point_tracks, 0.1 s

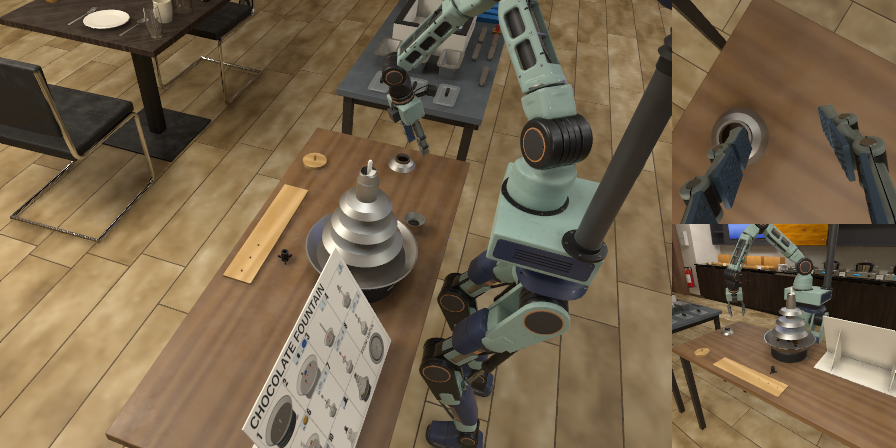R 245 -246 1606, 33 57 76, 43 62 -65, 66. Base. Camera 1777, 4 -72 -69
0: (407.2, 112.6, 1.515)
1: (408.6, 134.0, 1.634)
2: (423.7, 149.0, 1.577)
base: (0.000, 0.000, 0.000)

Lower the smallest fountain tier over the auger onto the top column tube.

0: (399.1, 112.6, 1.563)
1: (401.1, 132.7, 1.683)
2: (415.4, 147.7, 1.627)
